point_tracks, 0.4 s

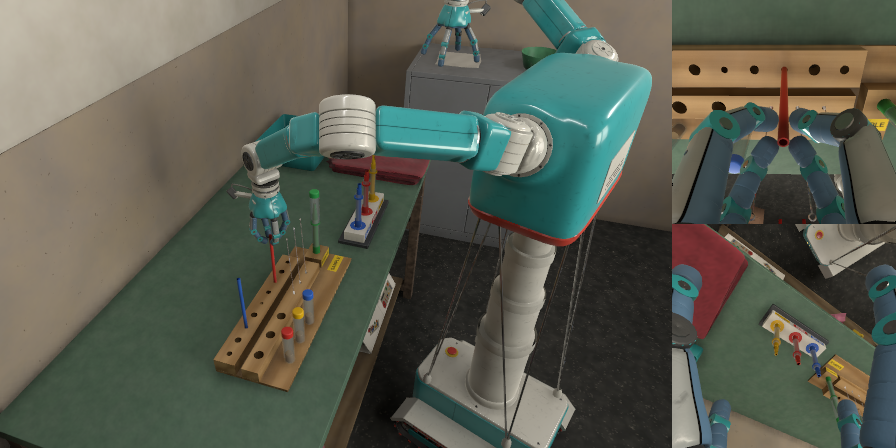R 305 -455 1342, 1 81 59, -47 53 -71, 126, tips 0 -73 123, 72 0 123, 0 72 123, -72 0 123. L -153 31 1183, 1 81 58, -44 -52 73, 16, tips 0 14 123, 15 0 123, 0 -15 123, -14 0 123. Base. Camera 903, -1 -81 -59
0: (454.8, 5.5, 1.271)
1: (457.0, 45.6, 1.394)
2: (440.1, 61.3, 1.290)
3: (0.000, -0.073, 0.123)
4: (0.072, 0.000, 0.123)
5: (0.000, 0.072, 0.123)
6: (-0.072, 0.000, 0.123)
10: (265.4, 192.9, 1.113)
11: (267.4, 231.9, 1.196)
12: (272.7, 240.1, 1.170)
13: (0.000, 0.014, 0.123)
14: (0.015, 0.000, 0.123)
15: (0.000, -0.015, 0.123)
16: (-0.014, 0.000, 0.123)
base: (0.000, 0.000, 0.000)

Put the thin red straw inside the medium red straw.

10: (265.5, 192.9, 1.112)
11: (268.4, 233.4, 1.191)
12: (271.7, 238.6, 1.174)
13: (0.000, 0.007, 0.123)
14: (0.006, 0.000, 0.124)
15: (0.000, -0.007, 0.124)
16: (-0.007, 0.000, 0.124)
